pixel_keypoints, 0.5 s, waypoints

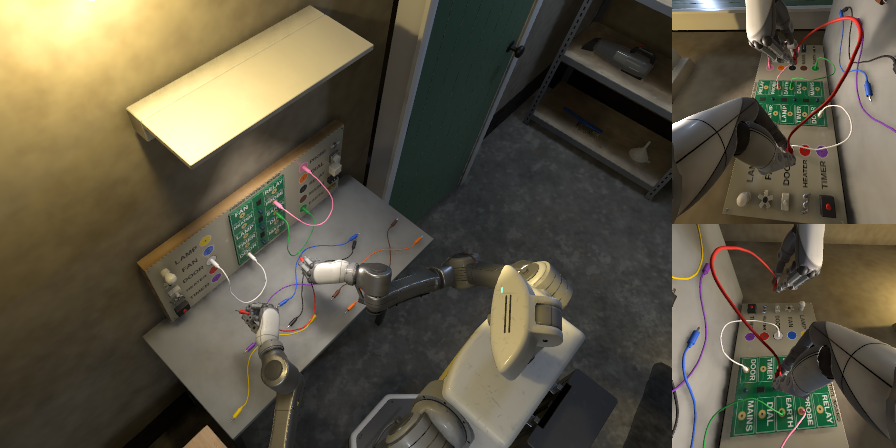R -93 119 1499, -58 -30 76, -81 12 -57, 0, tips 16 37 135, 17 59 136, 7 48 68, -11 47 60. L -243 246 1401, -75 -14 65, -35 92 -20, 0, tips 16 -37 135, 17 -59 136, 7 -48 68, -11 -47 60. Base. Camera 1492, 6 -55 -83

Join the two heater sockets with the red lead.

R501581476467567458465568460t502523492i504477491m500499500r500499500 L440666461420629473423624470t503475491i505523490m500500500r500500500 B500500500
